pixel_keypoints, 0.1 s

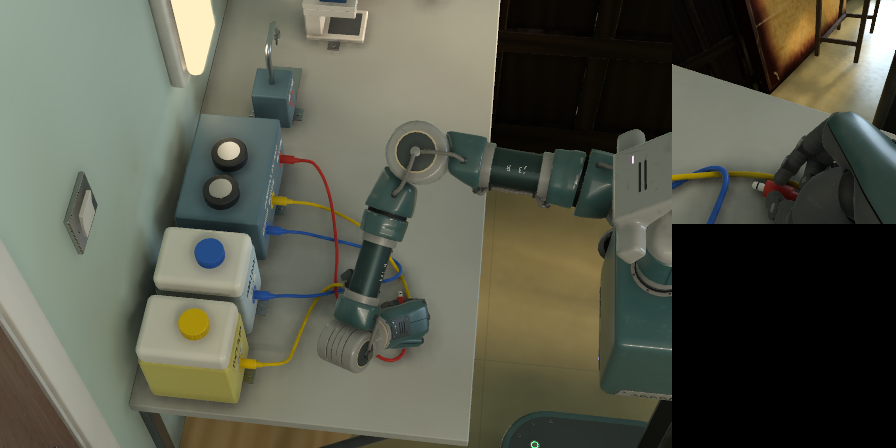R 114 139 1937, -3 -13 99, 99 -11 1, 0, tips 16 37 122, 16 58 123, 6 43 72, -10 40 64, -21 39 58. Base. Camera 1736, -4 -53 -85

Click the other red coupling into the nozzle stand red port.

R570644503554623503571620503t499492503i499507502m500500503r500500502l500500502 B500500500
